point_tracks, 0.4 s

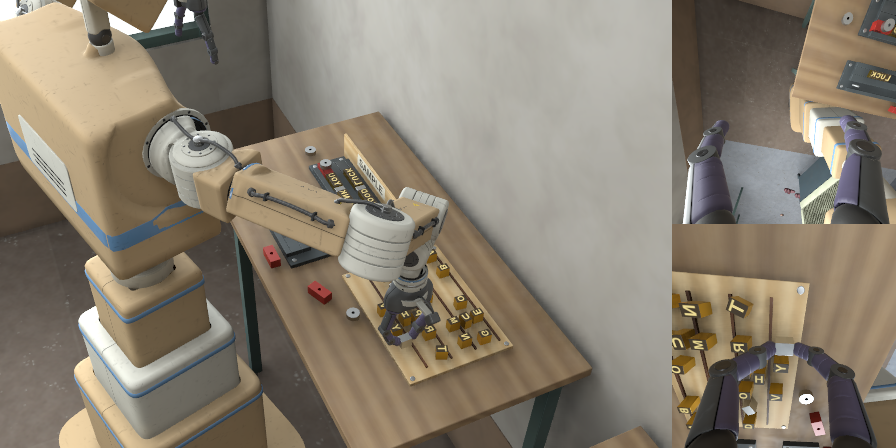R 127 207 1541, 0 74 68, -90 30 -32, 16, tips 0 -16 146, 0 17 146. L -310 -399 1851, 0 74 68, 63 53 -57, 126, tips 0 75 146, 0 -74 147. Base. Camera 1239, 0 -73 -68
0: (407.9, 290.7, 1.460)
1: (412.8, 331.7, 1.547)
2: (395.5, 338.5, 1.535)
3: (0.000, -0.016, 0.146)
4: (0.000, 0.017, 0.146)
10: (188.5, -7.1, 1.770)
11: (212.8, 56.6, 1.809)
12: (177.7, 29.8, 1.893)
13: (0.000, 0.075, 0.146)
14: (0.000, -0.074, 0.147)
base: (0.000, 0.000, 0.000)

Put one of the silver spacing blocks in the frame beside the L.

0: (384.6, 253.4, 1.495)
1: (387.3, 296.8, 1.579)
2: (377.1, 300.6, 1.572)
3: (0.000, -0.005, 0.141)
4: (0.000, 0.000, 0.139)
10: (188.4, -7.1, 1.770)
11: (212.8, 56.5, 1.809)
12: (177.7, 29.8, 1.893)
